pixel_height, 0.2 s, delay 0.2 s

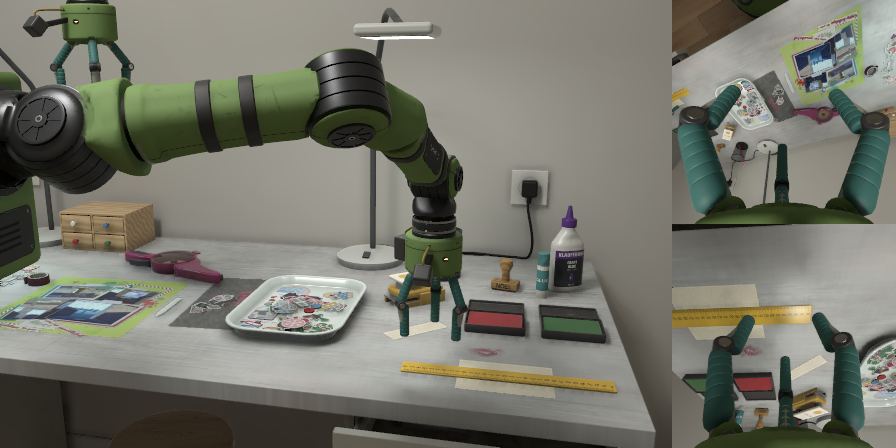R 140 390 955, 0 100 1, -96 0 -27, 73. L -391 55 1121, 0 100 0, -99 0 15, 102. Camera 464, 0 23 97, 100 1 0

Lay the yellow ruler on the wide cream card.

R431311100499500500500 L095098409
